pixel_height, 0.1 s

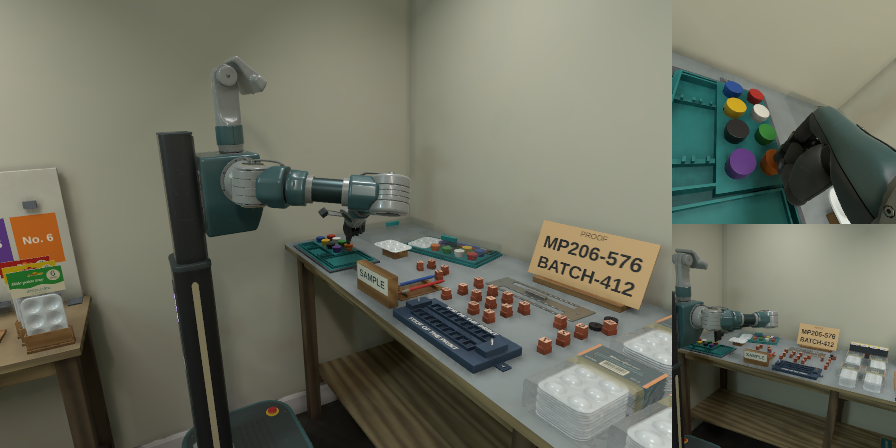R 30 443 1440, -5 95 30, 7 -30 95, 0, tips 21 44 80, 18 46 124, 6 44 74, -10 40 66, -22 39 60. Base. Camera 488, -1 25 97, 100 4 0

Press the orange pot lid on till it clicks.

R348243036497501500500t500500500i499503501m500499501r500500500l500500500 B500500500
